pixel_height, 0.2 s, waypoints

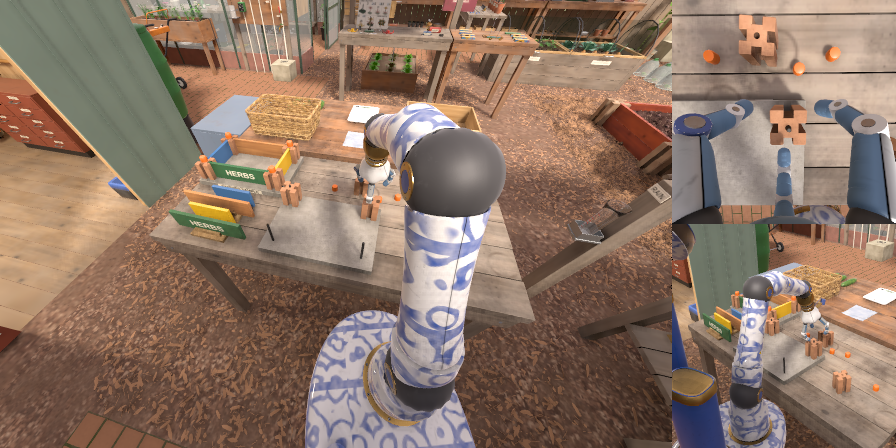R 120 496 573, 8 94 32, 73 17 -67, 78, tips 0 -47 146, 40 24 147, -41 24 147. Base. Camera 642, 0 77 64, 100 0 0

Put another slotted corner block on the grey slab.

R369176151502503500499t500500500i500500500m500500500 B500500500
